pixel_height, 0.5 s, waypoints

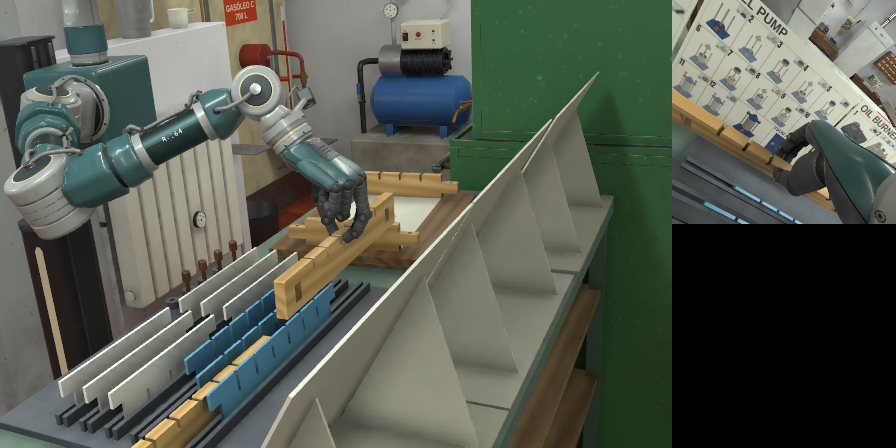R -19 382 1045, 0 100 1, 90 0 -43, 9, tips 15 35 124, 23 59 126, 5 59 125, -10 43 56, -22 42 51. Base. Camera 551, -2 34 94, 100 7 0

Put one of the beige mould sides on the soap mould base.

R397188169500498500491t503527489i497485494m500488494r500500500l500500500 B500500500
